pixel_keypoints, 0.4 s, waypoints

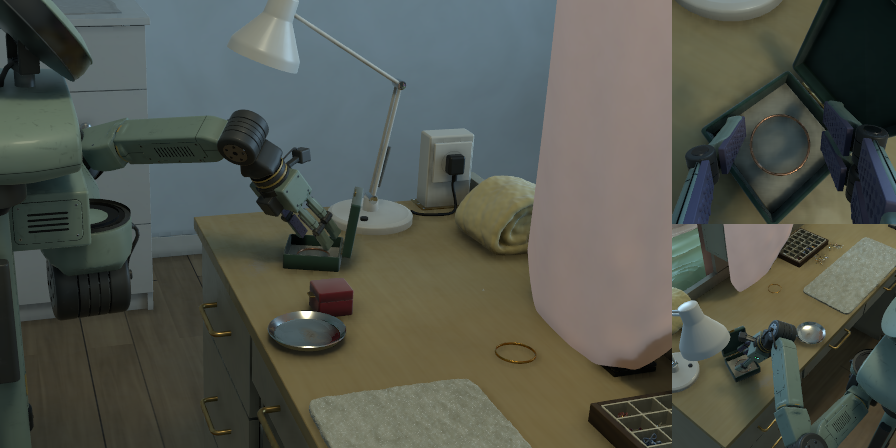R -40 14 1798, 45 63 63, 72 16 -67, 63. Camera 1464, 4 -93 -36

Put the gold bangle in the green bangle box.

R440427468458490470492501469
